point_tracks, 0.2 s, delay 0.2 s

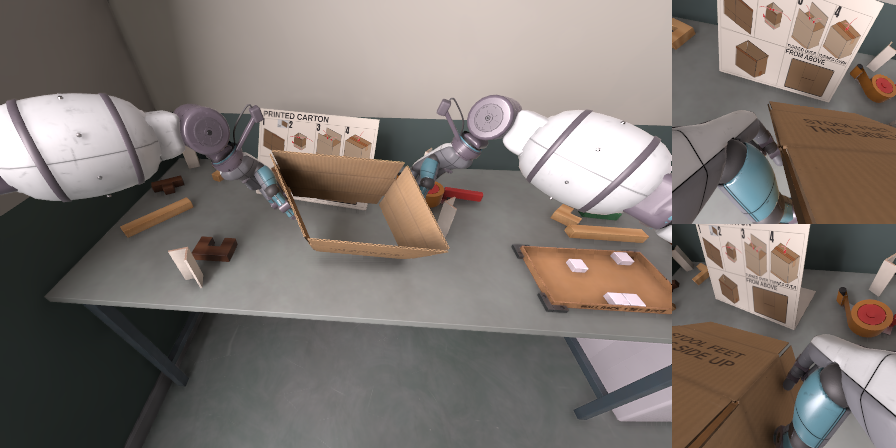R 169 -48 668, -52 85 10, -6 -16 99, 33, tips 12 21 152, 22 94 155, 9 54 89. L -112 -30 654, 61 77 18, 14 12 -98, 33, tips 25 -21 153, 22 -95 155, 9 -54 92. Base. Head -7 43. Camera 1420, 0 -73 -68
0: (431.6, 160.5, 0.656)
1: (407.6, 204.1, 0.642)
2: (400.8, 202.3, 0.695)
3: (0.012, 0.021, 0.152)
4: (0.022, 0.094, 0.155)
5: (0.009, 0.054, 0.089)
10: (254.8, 170.0, 0.632)
11: (287.9, 211.3, 0.628)
12: (288.4, 209.7, 0.680)
13: (0.025, -0.021, 0.153)
14: (0.022, -0.095, 0.155)
15: (0.009, -0.054, 0.092)
base: (0.000, 0.000, 0.000)
head: (-0.120, 0.746)

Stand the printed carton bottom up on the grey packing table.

0: (426.0, 165.2, 0.685)
1: (407.2, 203.3, 0.641)
2: (400.8, 208.0, 0.695)
3: (0.026, 0.020, 0.153)
4: (0.021, 0.096, 0.155)
5: (0.009, 0.054, 0.093)
10: (259.2, 175.8, 0.659)
11: (290.0, 211.5, 0.624)
12: (290.6, 216.7, 0.678)
13: (0.030, -0.019, 0.154)
14: (0.022, -0.096, 0.155)
